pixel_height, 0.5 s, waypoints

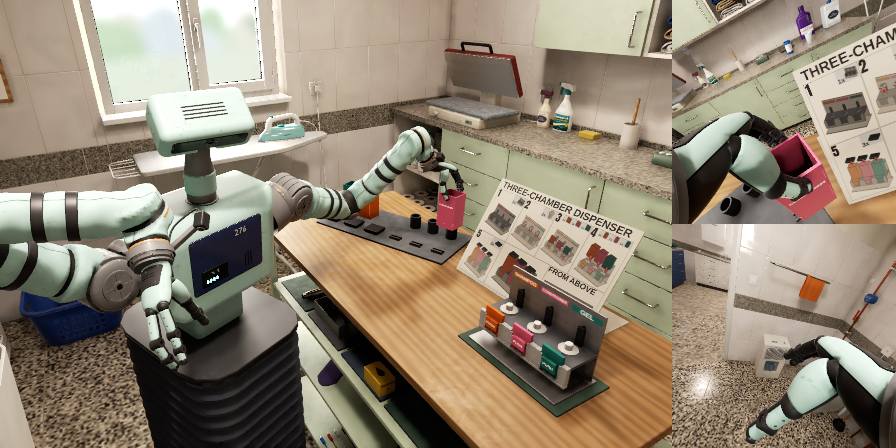R -212 421 533, 45 88 -12, -6 -11 -99, 81, tips 13 -10 103, 18 89 104, 3 90 105. L 327 532 1305, 23 94 -25, -75 0 -66, 47, tips 15 -8 104, 17 -68 106, 3 -68 106. Base. Camera 760, -1 43 90, 100 3 0

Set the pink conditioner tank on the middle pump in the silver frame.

R191337339500500500500 L491206265499512500485t500487499i500505500m500506499 B500500500
